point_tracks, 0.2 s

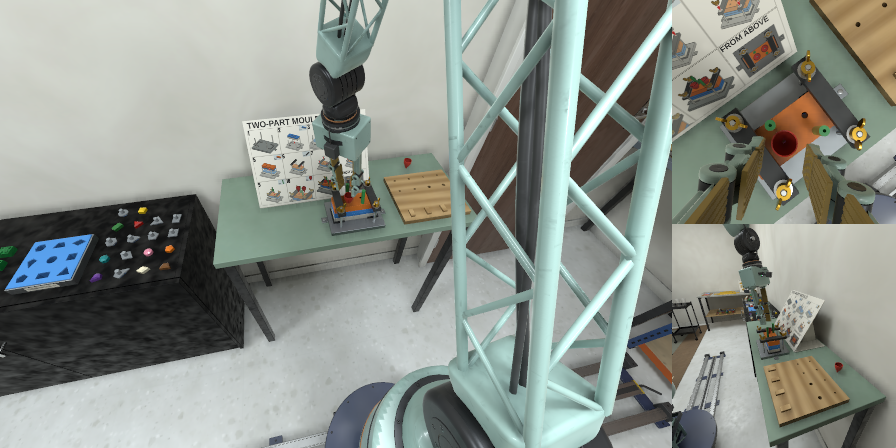R 35 -120 833, 10 52 85, 84 42 -35, 42. Camera 726, 0 -65 -76
0: (343.6, 155.9, 0.731)
1: (337.8, 180.6, 0.844)
2: (355.1, 188.0, 0.822)

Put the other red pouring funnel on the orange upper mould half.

0: (347.6, 150.7, 0.730)
1: (341.3, 176.4, 0.843)
2: (358.3, 184.1, 0.819)
